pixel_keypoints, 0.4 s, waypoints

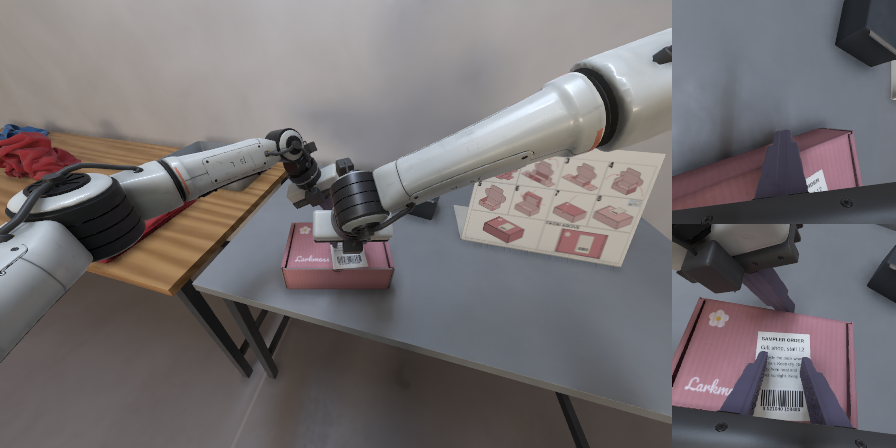R 25 41 520, -1 26 97, 100 -1 1, 44. L 18 -4 616, 47 58 66, 88 -32 -34, 0. Base. Head 0 40. Camera 1238, 0 -77 -64

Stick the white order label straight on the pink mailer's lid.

R514510526495527521526527520 L484453499510496498503499498 E500500
